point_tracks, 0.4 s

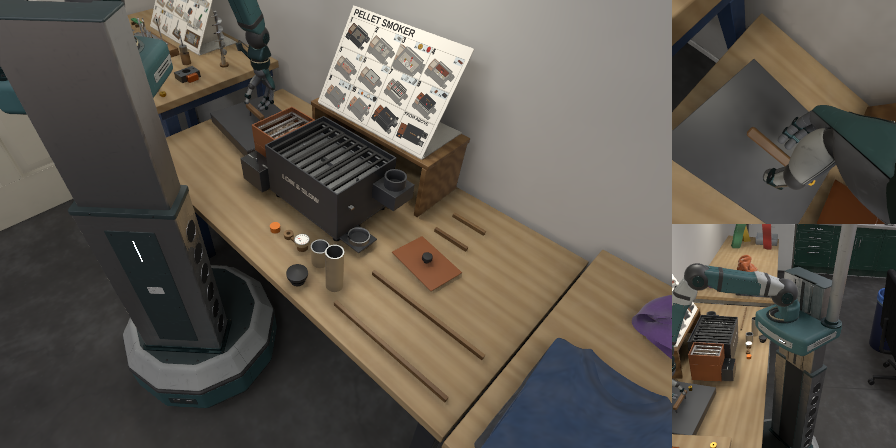R -290 -430 1565, -50 81 31, 65 11 75, 44, tips 15 17 125, 21 76 125, 4 77 126. Base. Camera 1658, 1 -71 -70
0: (268.9, 71.5, 1.528)
1: (246.3, 99.3, 1.541)
2: (260.5, 105.1, 1.589)
3: (0.015, 0.017, 0.125)
4: (0.021, 0.076, 0.125)
5: (0.004, 0.077, 0.126)
base: (0.000, 0.000, 0.000)

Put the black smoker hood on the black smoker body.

0: (268.0, 80.2, 1.546)
1: (245.6, 107.6, 1.559)
2: (259.7, 113.1, 1.608)
4: (0.021, 0.076, 0.126)
